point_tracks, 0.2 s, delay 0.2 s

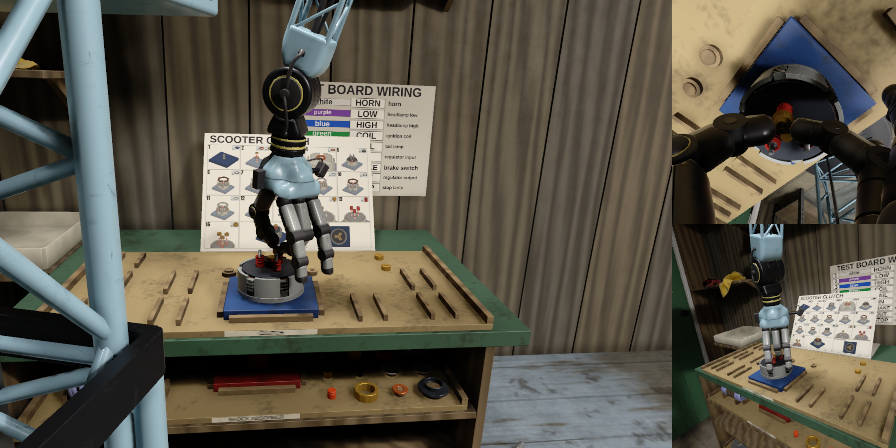R -103 43 900, -12 93 35, 70 33 -63, 11, tips 0 -19 159, 30 96 176, 0 15 160, -30 96 176. Camera 405, 4 -96 -28
0: (283.7, 183.4, 0.858)
1: (272.7, 243.6, 0.910)
2: (283.6, 249.8, 0.890)
3: (0.000, -0.019, 0.159)
4: (0.030, 0.096, 0.176)
5: (0.000, 0.015, 0.160)
6: (-0.030, 0.096, 0.176)

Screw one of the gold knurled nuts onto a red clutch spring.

0: (283.0, 183.5, 0.858)
1: (275.5, 244.5, 0.909)
2: (281.3, 248.7, 0.894)
3: (0.000, -0.005, 0.149)
4: (0.030, 0.095, 0.176)
5: (0.000, -0.007, 0.147)
6: (-0.030, 0.095, 0.176)
